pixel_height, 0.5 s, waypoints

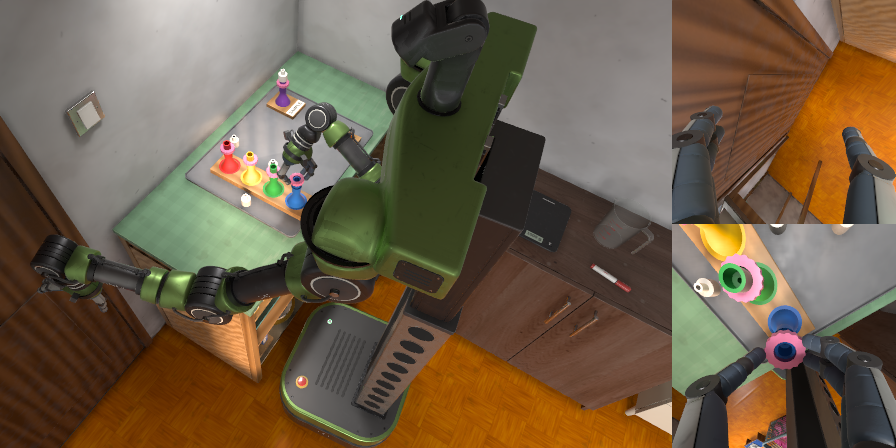R -11 1171 912, 0 100 0, 85 0 52, 40, tips 0 -29 145, 12 28 147, -12 28 147. L -551 1180 498, -47 88 9, 86 48 -17, 126, tips 0 75 145, 12 -74 147, -12 -74 147. Base. Camera 1325, 8 84 54, 100 -9 0

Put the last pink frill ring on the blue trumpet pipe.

R295179140500500500486t500504499i500497499m500496499 L074296145500501500500 B500500500
